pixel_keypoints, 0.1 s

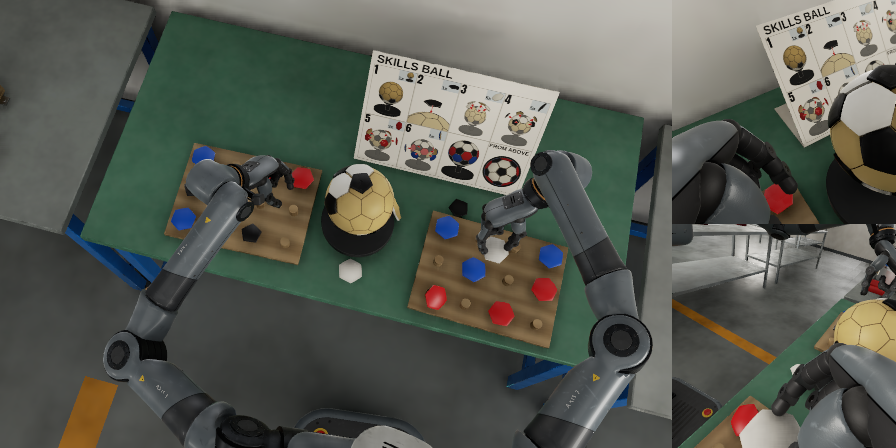R 336 45 1405, 0 69 72, -100 -1 1, 20, tips 16 22 123, 26 72 125, 6 45 65, -13 43 58. L -118 -68 1443, 34 50 80, -37 85 -37, 17, tips 17 -23 124, 26 -69 125, 6 -44 75, -13 -40 67. Base. Camera 2334, 0 -33 -95

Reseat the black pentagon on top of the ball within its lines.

R669470500663530500652530500t501506499i500495499m500500500r500500500 L441379474460440476467423474t500500500i500500500m500500499r500500500 B500500500
